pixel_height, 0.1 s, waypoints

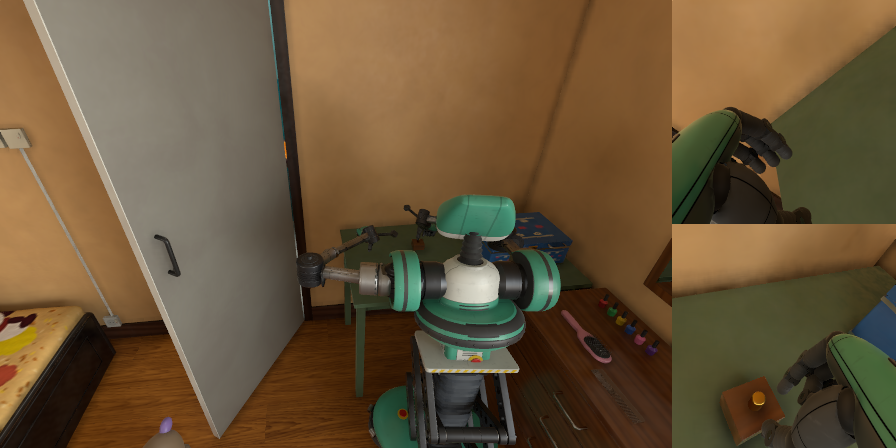R 404 995 1410, -16 97 20, 75 -1 66, 15, tips 15 25 124, 16 67 125, 6 43 75, -10 40 66, -21 39 60. L 127 943 1284, -2 96 27, 5 27 -96, 48, tips 15 -15 124, 21 -78 126, 4 -78 125, -12 -79 122, -27 -81 109. Base. Camera 1080, -1 54 84, 100 3 0

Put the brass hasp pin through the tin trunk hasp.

R418236063500498500501t500500500i500500500m500500500r500500498l500500500 L367243137499499501499t499499500i500500500m499500500l500500500 B499500500
